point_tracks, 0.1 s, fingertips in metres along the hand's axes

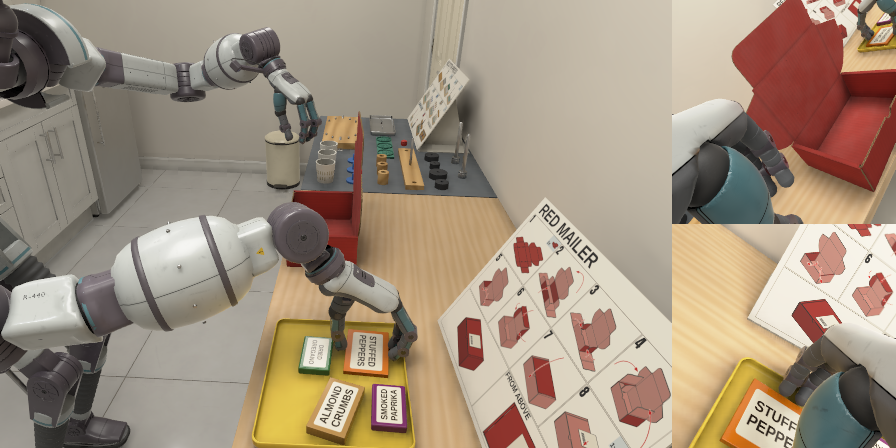R 55 204 839, -2 89 46, 100 5 -6, 69, tips 21 13 153, 30 103 155, 6 103 154. L -106 -238 1300, 6 91 42, -82 -20 54, 30, tips 21 -33 153, 29 -83 155, 6 -83 155. Base. Camera 1460, 3 -88 -47
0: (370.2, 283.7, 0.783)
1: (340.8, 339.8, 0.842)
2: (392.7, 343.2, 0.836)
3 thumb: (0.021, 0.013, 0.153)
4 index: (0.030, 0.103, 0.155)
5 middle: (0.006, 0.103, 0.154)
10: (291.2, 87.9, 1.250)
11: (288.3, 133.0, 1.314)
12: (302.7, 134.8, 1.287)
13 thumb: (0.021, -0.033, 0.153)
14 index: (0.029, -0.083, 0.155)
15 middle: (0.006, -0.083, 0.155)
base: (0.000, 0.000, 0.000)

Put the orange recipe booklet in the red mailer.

0: (370.0, 282.2, 0.782)
1: (343.3, 338.7, 0.840)
2: (390.2, 341.7, 0.835)
3 thumb: (0.021, 0.018, 0.153)
4 index: (0.030, 0.098, 0.155)
5 middle: (0.006, 0.098, 0.154)
10: (291.1, 87.8, 1.250)
11: (288.2, 132.9, 1.314)
12: (302.6, 134.7, 1.287)
13 thumb: (0.021, -0.032, 0.153)
